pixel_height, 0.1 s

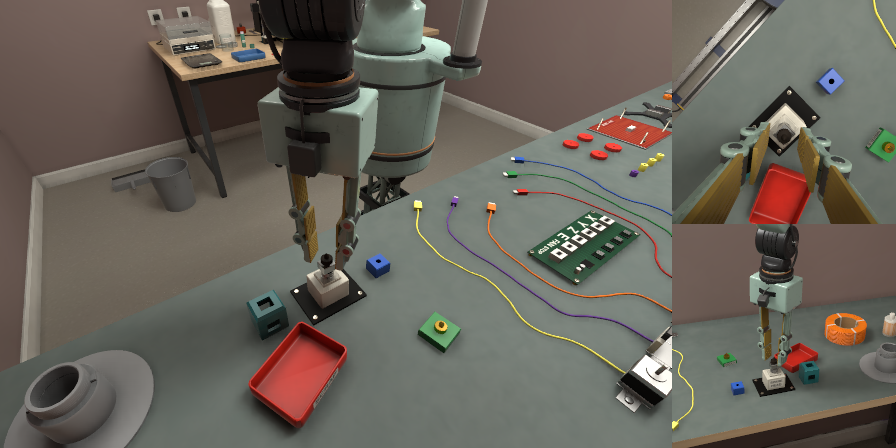R -20 373 385, 0 100 0, 94 0 -34, 40. Camera 487, -1 64 77, 100 1 0

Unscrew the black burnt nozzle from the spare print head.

R325249110500502500500
